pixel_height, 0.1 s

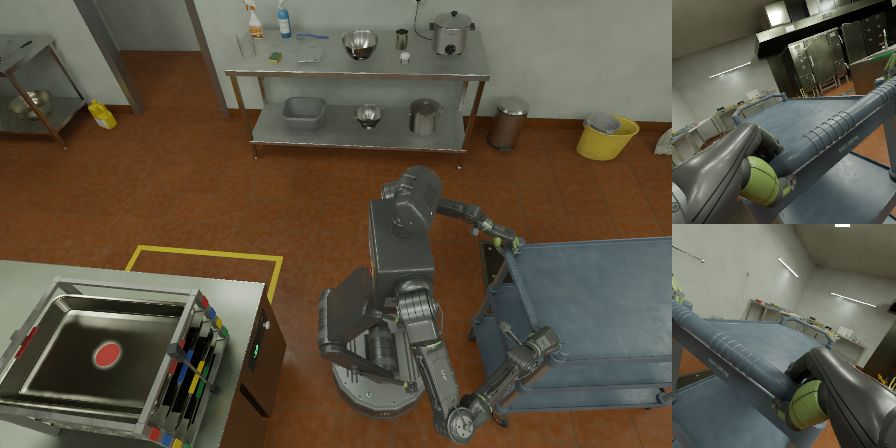R 634 1303 537, 30 84 44, 85 -45 28, 4, tips 16 34 123, 21 55 125, 5 51 123, -12 55 121, -27 65 109. L 625 1302 870, 32 84 -43, -86 45 24, 5, tips 16 -33 123, 21 -55 124, 4 -52 124, -12 -57 121, -27 -65 109. Base. Camera 1406, -4 78 63, 100 5 0

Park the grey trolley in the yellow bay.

R539333105500500500496t505539479i498475488m500492496r501494498l500496499 L508253106500500500495t505461479i498524489m501510494r501506497l500504499 B499499501
